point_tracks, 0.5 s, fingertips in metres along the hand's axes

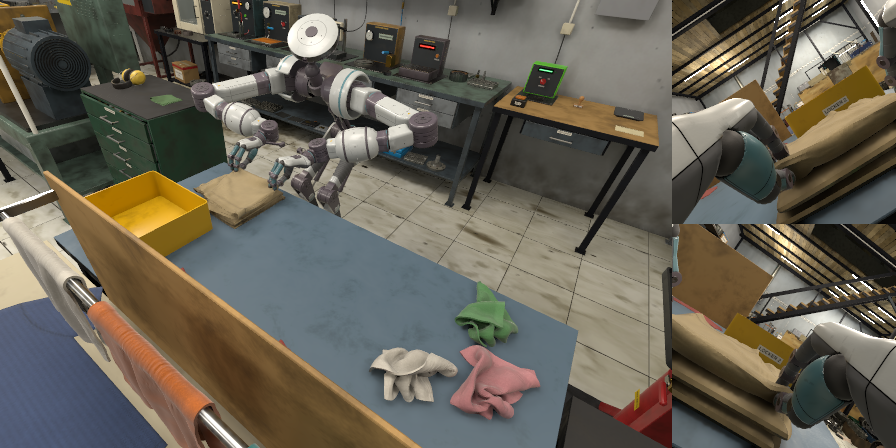R -430 -244 1532, -41 91 1, -39 -16 -91, 1, tips 23 51 151, 30 73 154, 6 71 154. L -250 -158 1435, -49 87 6, 47 20 86, 3, tips 23 -49 152, 29 -73 155, 5 -71 154. Base. Camera 825, 5 -79 -61
0: (248.2, 142.5, 1.531)
1: (238.5, 168.2, 1.542)
2: (235.4, 166.7, 1.523)
3 thumb: (0.023, 0.051, 0.151)
4 index: (0.030, 0.073, 0.154)
5 middle: (0.006, 0.071, 0.154)
10: (288.1, 158.8, 1.427)
11: (275.9, 185.5, 1.445)
12: (272.5, 183.8, 1.425)
13 thumb: (0.023, -0.049, 0.152)
14 index: (0.029, -0.073, 0.155)
15 middle: (0.005, -0.071, 0.154)
base: (0.000, 0.000, 0.000)

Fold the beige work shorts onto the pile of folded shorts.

0: (247.2, 141.9, 1.524)
1: (238.4, 168.2, 1.540)
2: (233.5, 165.8, 1.510)
3 thumb: (0.021, 0.042, 0.153)
4 index: (0.030, 0.074, 0.154)
5 middle: (0.006, 0.074, 0.154)
10: (287.1, 158.1, 1.421)
11: (276.1, 185.4, 1.445)
12: (270.0, 182.6, 1.411)
13 thumb: (0.021, -0.037, 0.154)
14 index: (0.030, -0.076, 0.155)
15 middle: (0.006, -0.078, 0.154)
